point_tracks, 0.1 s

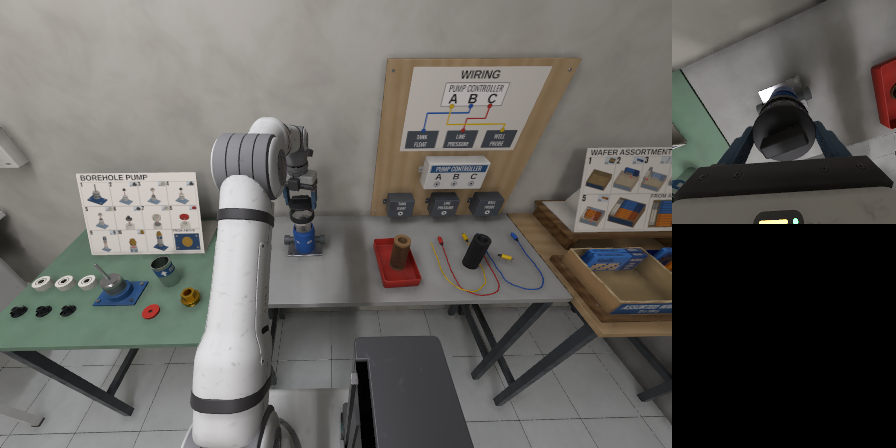R -118 -70 893, 0 75 66, 97 16 -19, 83. Base. Head -91 41. Camera 749, 0 -75 -66
0: (296.5, 170.6, 0.814)
1: (285.7, 199.9, 0.903)
2: (314.4, 204.4, 0.883)
base: (0.000, 0.000, 0.000)
head: (-1.591, 0.720)

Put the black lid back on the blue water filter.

0: (296.6, 171.8, 0.817)
1: (287.3, 201.1, 0.904)
2: (313.1, 205.2, 0.887)
base: (0.000, 0.000, -0.001)
